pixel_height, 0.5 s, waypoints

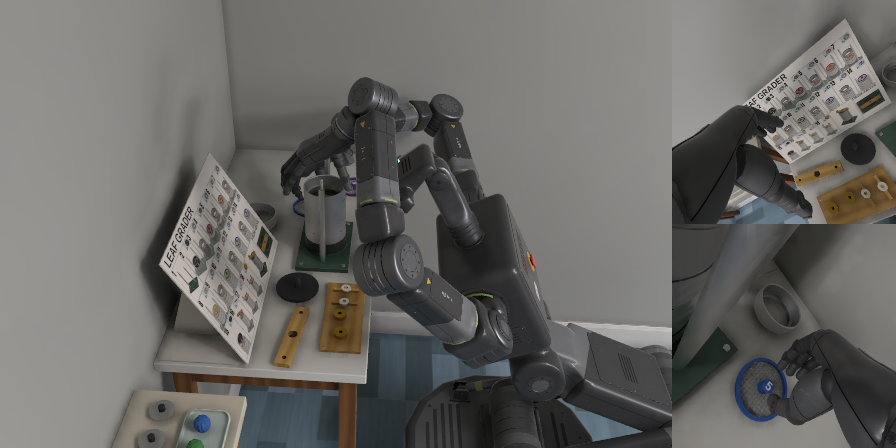R -75 1081 1629, -2 99 12, -99 0 -17, 33, tips 15 23 124, 21 71 125, 4 71 125, -12 72 121, -27 74 109. L -37 782 1209, 0 100 0, 100 0 -8, 96, tips 15 12 123, 21 -106 124, 4 -106 125, -13 -107 122, -28 -104 102. Base. Camera 1132, 0 59 81, 100 0 0

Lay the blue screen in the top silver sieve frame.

R308203017500500500478t500511500i500489500m500488500r500488500l500488500 L317184350 B500500500
